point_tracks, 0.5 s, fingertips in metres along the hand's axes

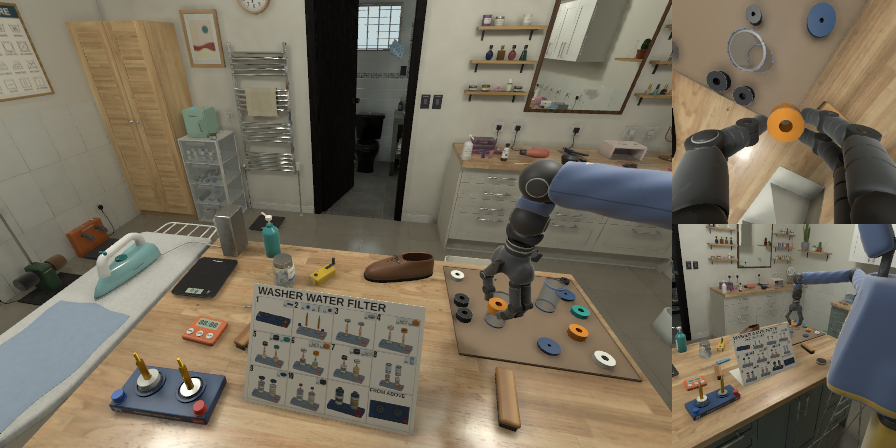R 439 215 829, 1 85 52, 27 50 -82, 39, tips 0 -31 176, 15 31 178, -15 30 178. Base. Camera 785, 0 -86 -51
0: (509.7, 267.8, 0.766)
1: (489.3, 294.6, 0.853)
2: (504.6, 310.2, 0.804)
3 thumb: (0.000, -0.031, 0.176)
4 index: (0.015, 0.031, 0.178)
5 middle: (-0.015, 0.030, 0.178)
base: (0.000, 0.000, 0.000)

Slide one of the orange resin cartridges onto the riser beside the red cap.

0: (494.8, 245.9, 0.720)
1: (476.8, 278.5, 0.801)
2: (487.8, 290.2, 0.764)
3 thumb: (0.000, -0.022, 0.173)
4 index: (0.015, 0.022, 0.176)
5 middle: (-0.015, 0.022, 0.176)
